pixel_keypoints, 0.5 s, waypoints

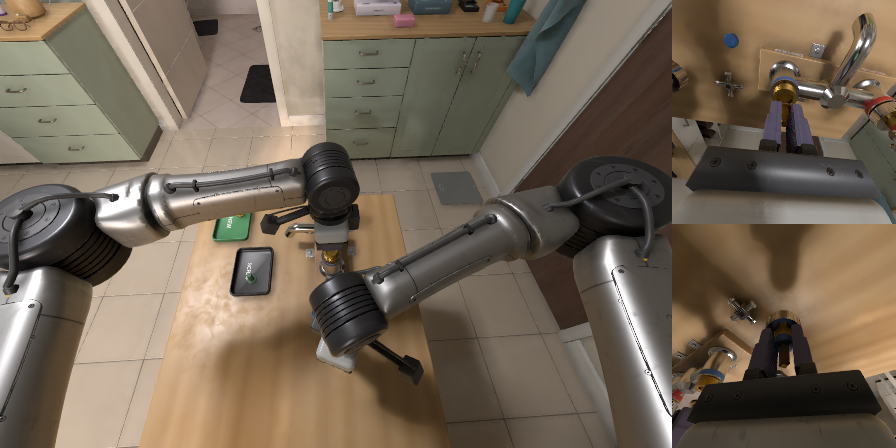R 13 200 449, 0 56 83, -35 78 -52, 21. L -9 33 511, 0 56 83, -7 -83 56, 10. Base. Camera 587, 0 -56 -83

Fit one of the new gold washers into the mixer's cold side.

R509646499509663488505681511 L492468505494518499495531511 B500500500
